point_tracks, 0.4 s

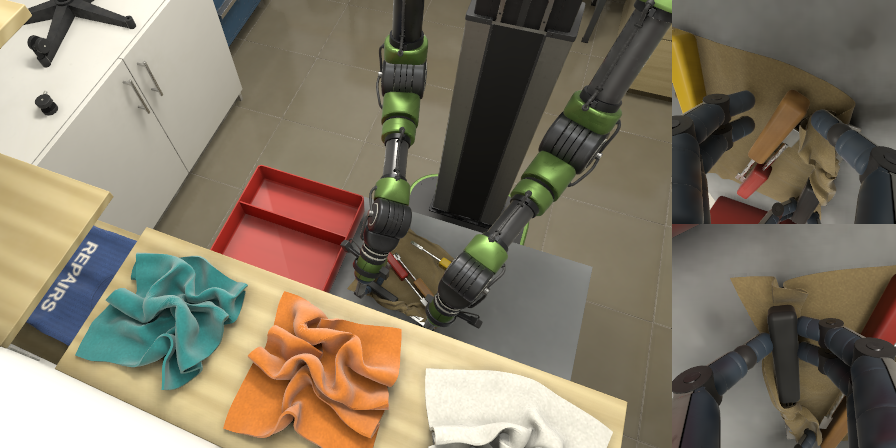R 87 146 1232, 8 48 88, 60 -72 34, 16, tips 0 -17 144, 12 17 147, -12 17 146. L 242 193 1194, 11 14 98, -52 85 -6, 45, tips 0 31 145, 12 -31 146, -12 -31 147. Base. Camera 1183, -8 -48 -88
0: (369.8, 262.9, 1.127)
1: (366.3, 288.6, 1.226)
2: (374.9, 277.4, 1.238)
3: (0.000, -0.017, 0.144)
4: (0.012, 0.017, 0.147)
5: (-0.012, 0.017, 0.146)
10: (442.7, 306.0, 1.076)
11: (430.7, 316.7, 1.192)
12: (444.6, 292.8, 1.196)
13: (0.000, 0.031, 0.145)
14: (0.012, -0.031, 0.146)
15: (-0.012, -0.031, 0.147)
base: (0.000, 0.000, 0.000)

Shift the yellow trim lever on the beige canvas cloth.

0: (369.6, 263.0, 1.126)
1: (368.1, 286.5, 1.228)
2: (373.2, 279.8, 1.235)
3: (0.000, 0.002, 0.136)
4: (0.012, 0.000, 0.140)
5: (-0.012, 0.000, 0.139)
10: (441.6, 305.9, 1.083)
11: (429.6, 316.9, 1.199)
12: (443.9, 292.3, 1.203)
13: (0.000, 0.034, 0.146)
